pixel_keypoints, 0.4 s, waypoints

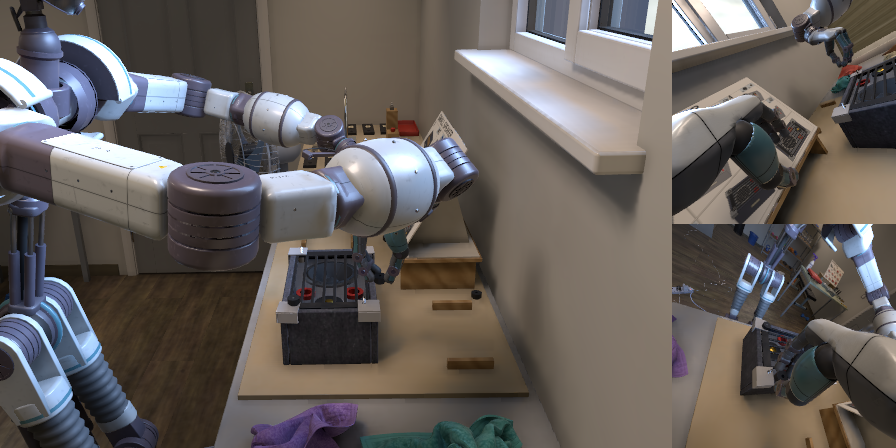R 83 91 1216, 4 89 46, -87 -19 44, 14, tips 22 39 153, 34 73 155, 9 72 154. L 107 -54 1642, 34 94 -1, -56 21 80, 58, tips 22 -18 153, 34 -97 155, 9 -97 155. Base. Camera 1588, -3 -93 -37

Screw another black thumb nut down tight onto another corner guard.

R529500513532584516523581509t501510497i499494498m500495498 L525402500532473498549463502t500500500i500500500 B500500500
